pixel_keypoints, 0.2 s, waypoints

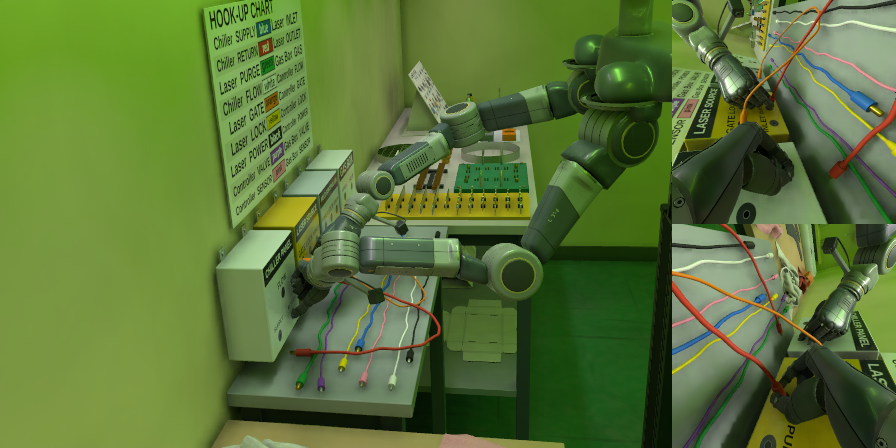R -31 117 1578, -53 75 39, -18 35 -92, 2, tips 20 34 123, 16 58 125, 6 45 62, -10 43 56, -22 42 51. L -76 172 1425, -56 73 39, -19 35 -92, 0, tips 15 -39 124, 17 -53 126, 6 -44 74, -9 -40 66, -20 -38 58. Base. Camera 730, -8 -94 -34

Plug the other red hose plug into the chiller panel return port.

R508517505479575503478579507t500534483i506468482m500500501r500500500l500500500 L489565503456633503458626503t502486495i502518492m500500498r500500498l499499500 B500500500
